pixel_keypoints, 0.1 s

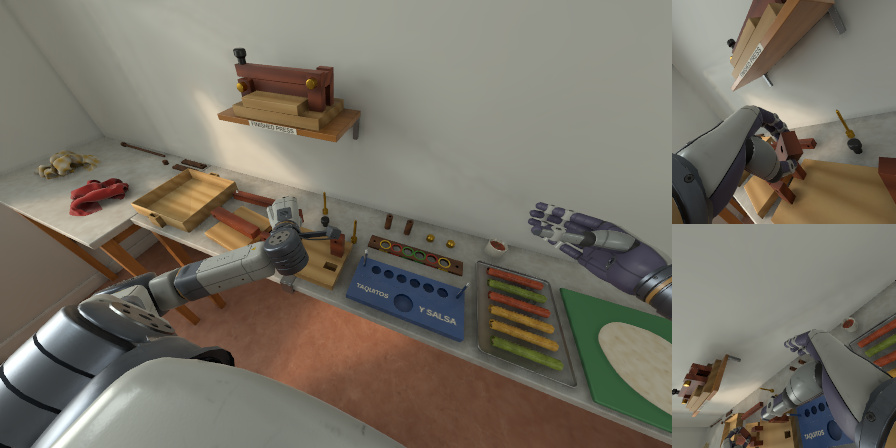R 351 -8 382, -76 -40 52, 65 -32 69, 96, tips 15 -12 123, 21 106 124, 4 106 125, -13 107 122, -28 104 102. L -121 -20 648, -7 15 99, 23 96 -13, 34, tips 14 -22 124, 24 -71 125, 6 -71 126, -10 -43 56, -22 -42 51. Base. Head 26 46. Camera 635, 0 -70 -71

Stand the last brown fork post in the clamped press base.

R806540500 L454481479466501486461483482t503464487i498518495m499518493r500500500l501501501 B500500500
